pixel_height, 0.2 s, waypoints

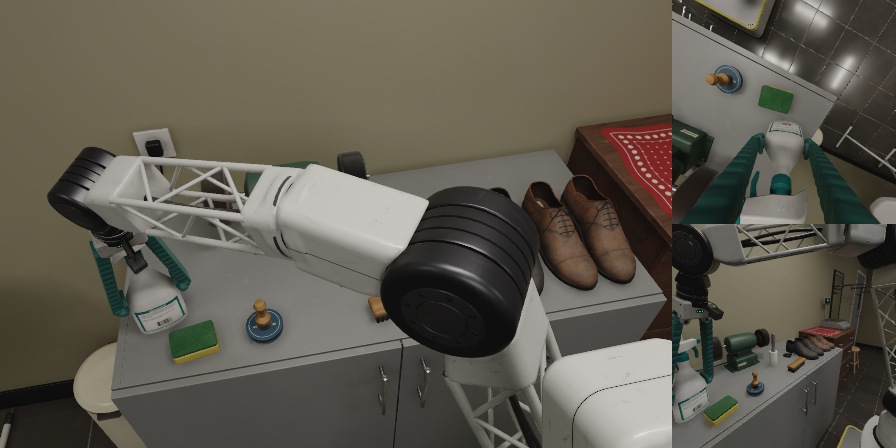R -422 861 665, -16 94 29, -87 0 -49, 101. Camera 970, -3 71 70, 100 4 0

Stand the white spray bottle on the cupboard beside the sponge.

R149290109500500500531
